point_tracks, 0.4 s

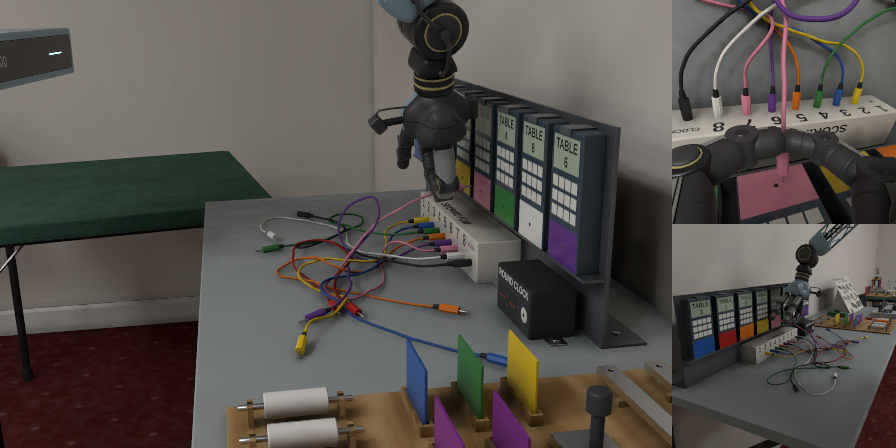R 162 -54 1263, 10 82 56, -17 -54 82, 0, tips 0 -10 160, 30 106 170, 0 8 163, -30 106 170. Base. Camera 411, -3 -96 -27
0: (434.4, 122.2, 1.196)
1: (438.1, 192.4, 1.255)
2: (434.7, 186.0, 1.272)
3: (0.000, -0.010, 0.160)
4: (0.030, 0.106, 0.170)
5: (0.000, 0.008, 0.163)
6: (-0.030, 0.106, 0.170)
base: (0.000, 0.000, 0.000)

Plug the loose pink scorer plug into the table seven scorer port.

0: (446.5, 127.6, 1.197)
1: (449.7, 197.5, 1.256)
2: (446.1, 191.1, 1.273)
3: (0.000, -0.003, 0.156)
4: (0.030, 0.113, 0.166)
5: (0.000, -0.002, 0.157)
6: (-0.030, 0.113, 0.166)
